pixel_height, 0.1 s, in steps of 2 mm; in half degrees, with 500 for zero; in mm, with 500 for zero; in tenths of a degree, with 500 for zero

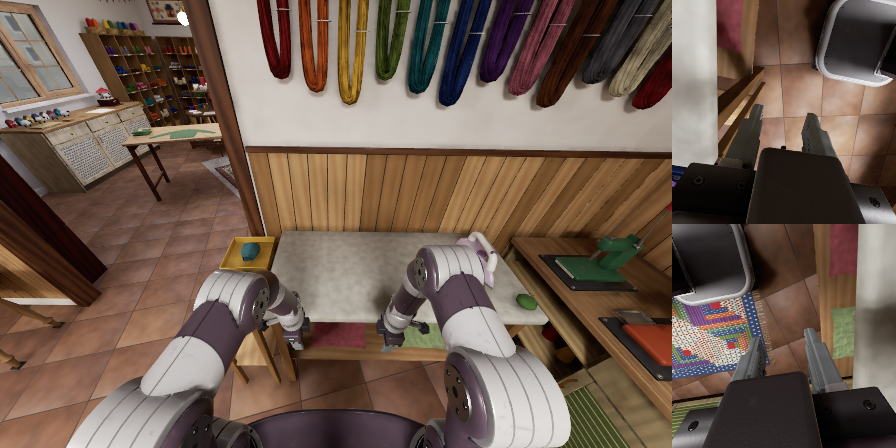R 175 774 344, -7 100 3, 0 -3 100, 44. L -112 772 350, 7 100 4, -1 4 -100, 44. Base. Camera 1719, 1 62 78, 100 -1 0

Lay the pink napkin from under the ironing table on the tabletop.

R383343461500500500500 L300340463 B500500500
